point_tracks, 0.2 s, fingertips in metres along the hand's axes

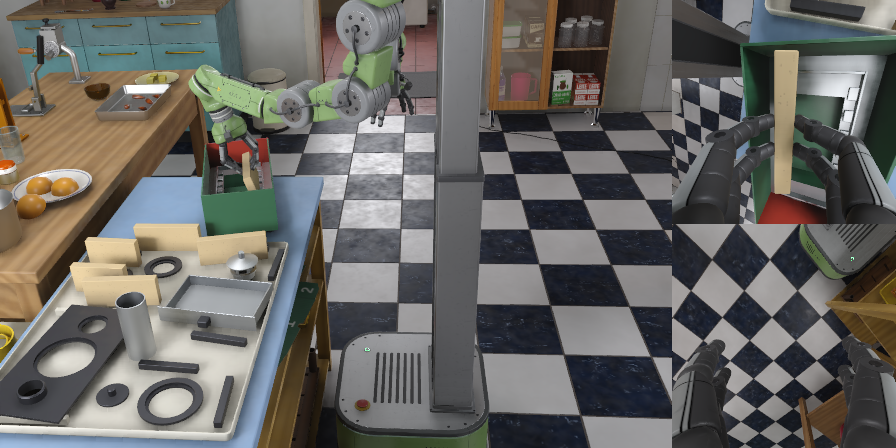R 192 -368 2419, 5 87 49, -76 35 -55, 126, tips 18 -74 147, 18 74 147, -18 74 147, -18 -74 147. L -248 -162 1963, 34 81 49, -93 36 6, 16, tips 18 16 145, 18 -16 146, -18 -16 146, -18 16 145. Base. Camera 1756, -5 -87 -49
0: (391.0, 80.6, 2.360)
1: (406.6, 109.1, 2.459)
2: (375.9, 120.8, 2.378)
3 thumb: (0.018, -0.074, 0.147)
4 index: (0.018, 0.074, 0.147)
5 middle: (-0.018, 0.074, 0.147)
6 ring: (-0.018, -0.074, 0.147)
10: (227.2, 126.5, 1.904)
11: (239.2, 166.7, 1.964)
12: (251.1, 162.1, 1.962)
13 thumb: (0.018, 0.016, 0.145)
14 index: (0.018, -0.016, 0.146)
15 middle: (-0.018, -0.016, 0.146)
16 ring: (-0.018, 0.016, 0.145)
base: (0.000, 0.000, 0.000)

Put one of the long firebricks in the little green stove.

0: (391.0, 80.7, 2.360)
1: (406.6, 109.2, 2.459)
2: (376.0, 120.8, 2.379)
10: (228.1, 129.5, 1.909)
11: (242.3, 168.6, 1.968)
12: (249.3, 165.9, 1.967)
13 thumb: (0.018, -0.002, 0.137)
14 index: (0.018, 0.010, 0.133)
15 middle: (-0.018, 0.010, 0.133)
16 ring: (-0.018, -0.010, 0.133)
